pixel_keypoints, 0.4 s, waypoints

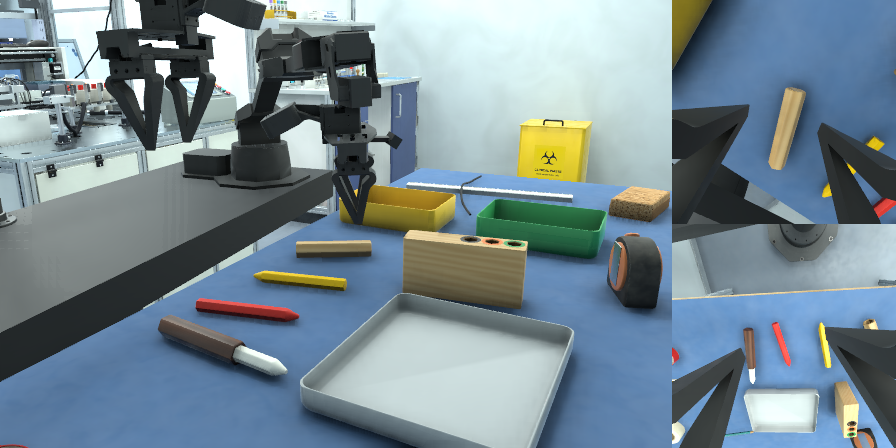R -174 -94 616, 5 97 24, 31 -25 92, 66. L 25 -21 769, 5 95 32, -3 32 -95, 57. Camera 1123, -2 -95 -30

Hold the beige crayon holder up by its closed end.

R322188500 L515343500518491505518466497
